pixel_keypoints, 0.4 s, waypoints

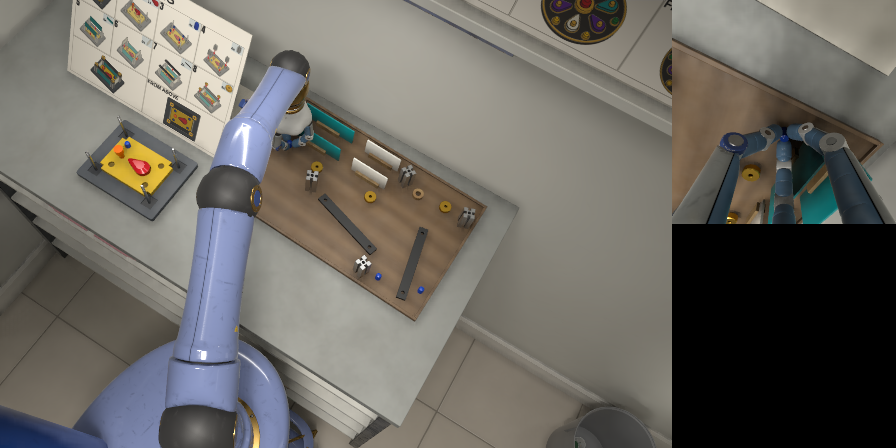R -103 -182 1387, -7 39 92, 60 -72 35, 9, tips 0 -11 147, 11 6 148, -11 7 148. Base. Camera 2079, 7 -40 -91

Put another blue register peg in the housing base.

R453320483450372486456363483t500507495i489493493m511494493 B500500500
